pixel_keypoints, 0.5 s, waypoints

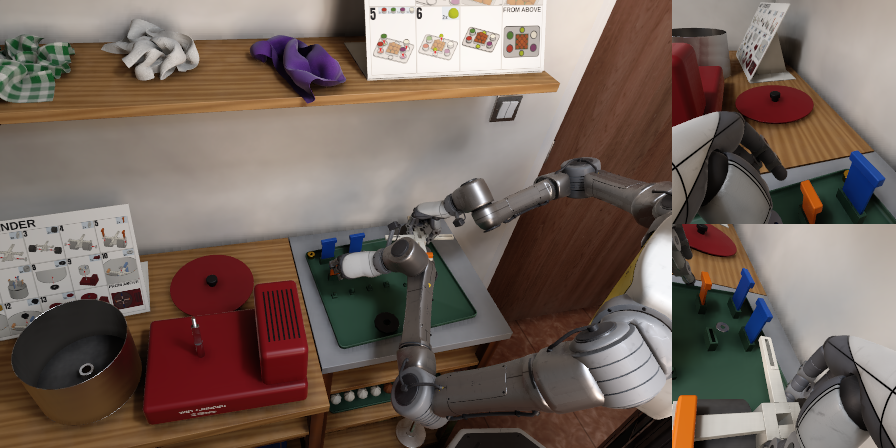R 255 41 1442, -9 76 65, -86 -38 33, 18, tips 15 28 133, 17 77 135, 7 48 68, -11 46 60. L 26 116 1343, -21 19 96, 96 -12 24, 31, tips 13 -18 134, 16 -84 136, 7 -47 80, -11 -44 71. Base. Camera 1915, 7 -73 -67

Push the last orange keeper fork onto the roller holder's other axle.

R590471494586519498579518488t505541482i506457481m500500500r500499501 L515552502511559501497563501t500500500i500500500m500500500r500500500 B500500500
